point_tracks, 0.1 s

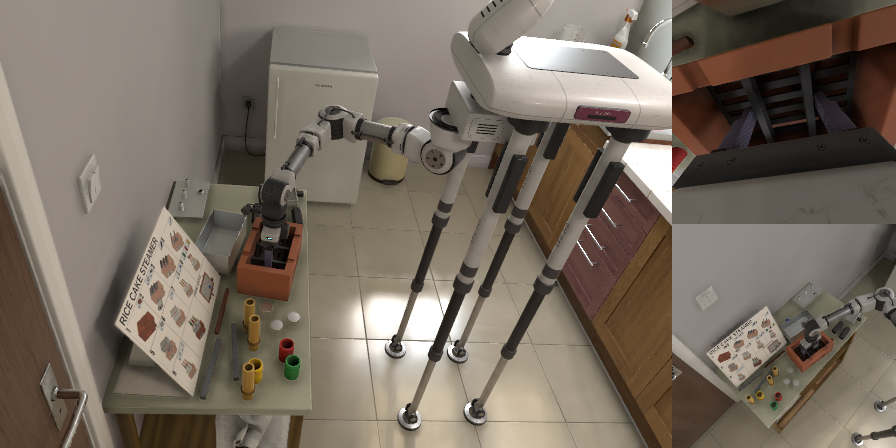R -190 88 1528, -12 77 62, 11 -61 78, 82. Base. Camera 1113, 12 -77 -62
0: (272.5, 221.1, 1.453)
1: (266.9, 264.3, 1.488)
2: (274.0, 241.7, 1.567)
base: (0.000, 0.000, 0.000)

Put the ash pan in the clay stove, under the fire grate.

0: (272.9, 214.1, 1.440)
1: (267.3, 257.8, 1.474)
2: (274.4, 235.4, 1.554)
